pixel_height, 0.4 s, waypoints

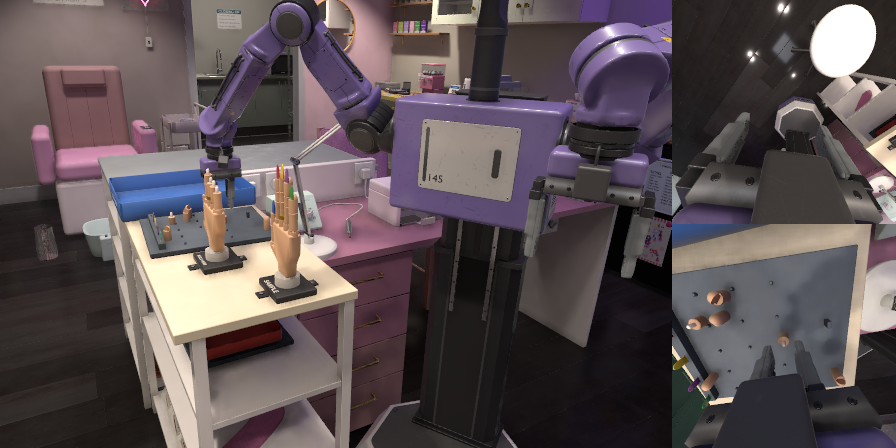R -290 405 1236, 0 100 0, 88 0 48, 30. L 293 230 537, 0 100 0, -86 0 51, 94. Base. Camera 475, 1 35 94, 100 -2 0

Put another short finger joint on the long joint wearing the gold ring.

R222215034500499500500 L577253244 B500500500
